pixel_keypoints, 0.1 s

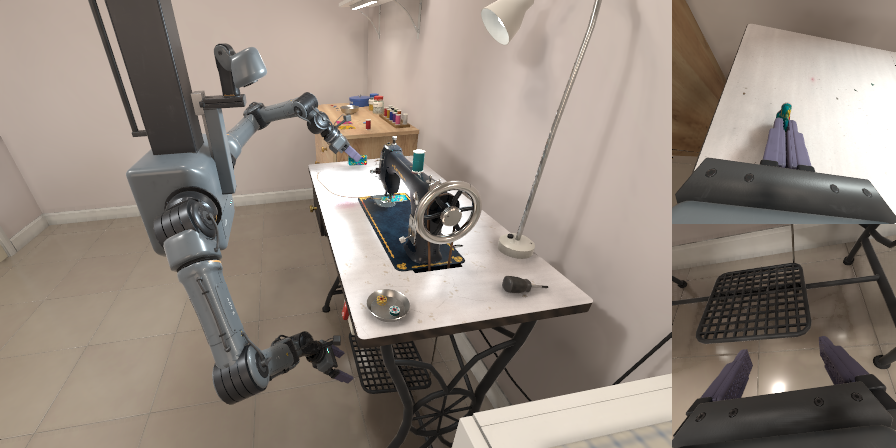R 27 493 1133, 67 54 51, 26 47 -84, 94. L 85 -272 1326, 73 54 41, 13 49 -86, 6. Base. Camera 1238, -3 -87 -50

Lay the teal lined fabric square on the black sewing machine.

R483692500502690500511731500 L497363483519393487519393480 B500500500
